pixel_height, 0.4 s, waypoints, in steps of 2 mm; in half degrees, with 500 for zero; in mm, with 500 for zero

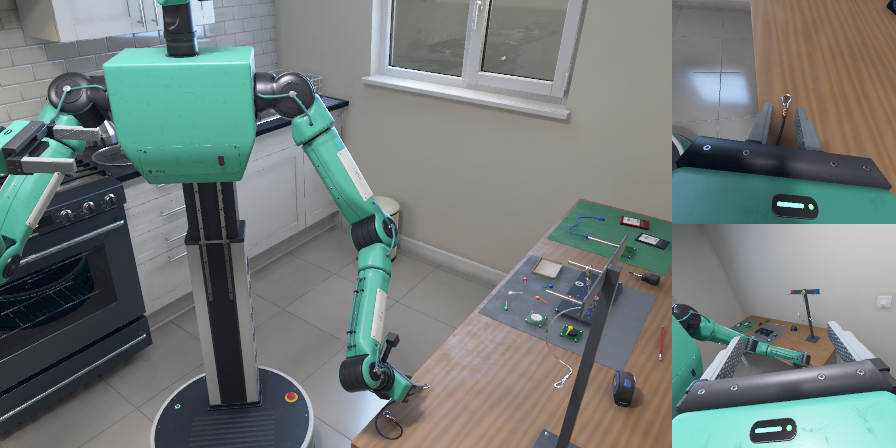R -420 295 819, 99 7 7, 6 9 -99, 110. L 187 934 940, 65 60 48, 59 0 -80, 30. Camera 1769, 0 47 88, 100 0 0

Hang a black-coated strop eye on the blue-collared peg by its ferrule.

R079148737500500500500 L416382414499503501500
